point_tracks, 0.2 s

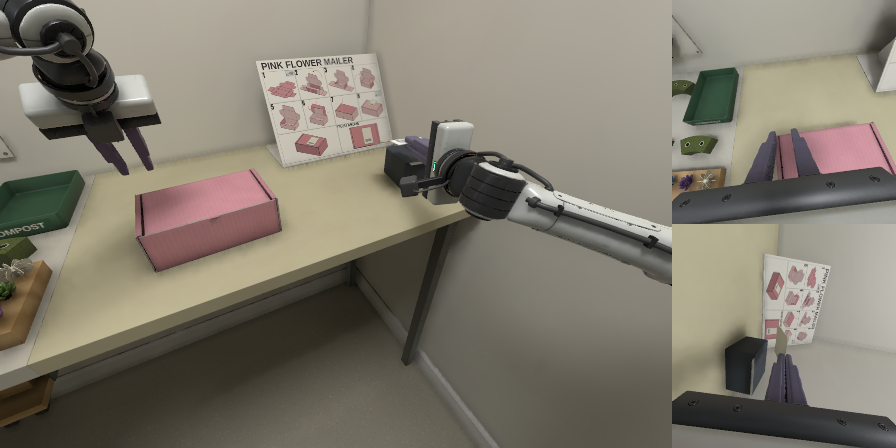R 158 -168 582, -16 -49 86, -3 -87 -50, 0. L -353 -106 492, -30 34 89, 86 -30 40, 27. Base. Head -10 37. Camera 363, 0 -80 -60
0: (438.5, 158.7, 0.479)
1: (410.6, 146.7, 0.587)
2: (411.7, 136.8, 0.577)
10: (103.6, 116.2, 0.385)
11: (148.8, 160.0, 0.502)
12: (118.1, 165.8, 0.483)
base: (0.000, 0.000, 0.000)
head: (-0.174, 0.647)

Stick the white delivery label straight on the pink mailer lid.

0: (415.5, 157.3, 0.461)
1: (387.6, 144.3, 0.567)
2: (388.3, 134.2, 0.557)
head: (-0.172, 0.648)
